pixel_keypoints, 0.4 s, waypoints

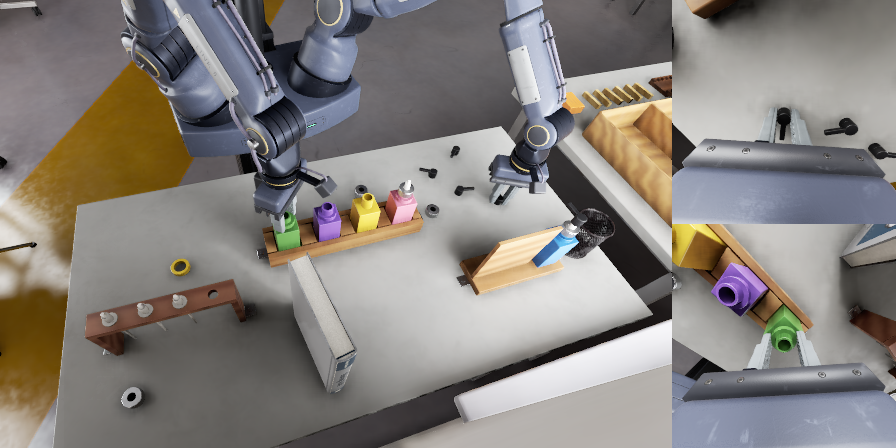R -99 -13 699, -6 56 83, -38 75 -54, 35. L 403 -63 888, -6 56 83, -98 -17 5, 18. Base. Camera 693, 5 -56 -83

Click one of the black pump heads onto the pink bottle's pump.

R443430507456471512440511501 L684410500655459500666461500 B500500500
